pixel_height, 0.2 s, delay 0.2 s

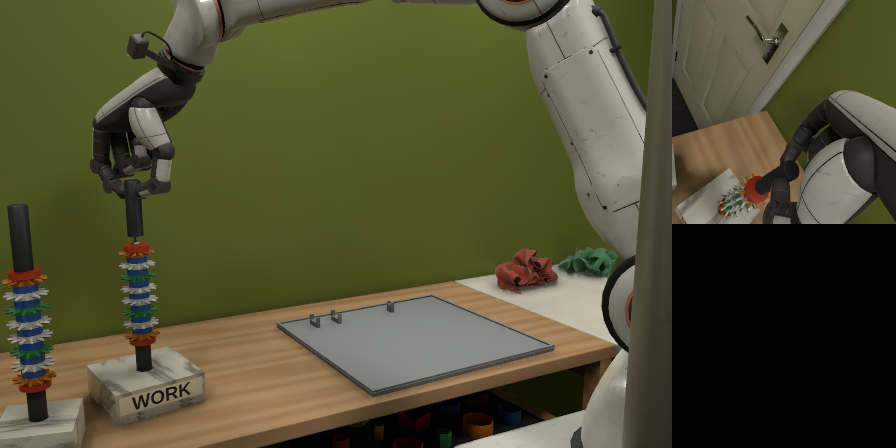R -294 143 957, -1 100 -2, -86 0 51, 7, tips 25 45 154, 26 83 157, 9 64 89, -15 61 80, -31 59 72. Base. Camera 448, 0 19 98, 100 1 0

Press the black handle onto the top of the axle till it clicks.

R132200303500500500493t503519492i504481489m500500501r500500499l501500500 B500500500
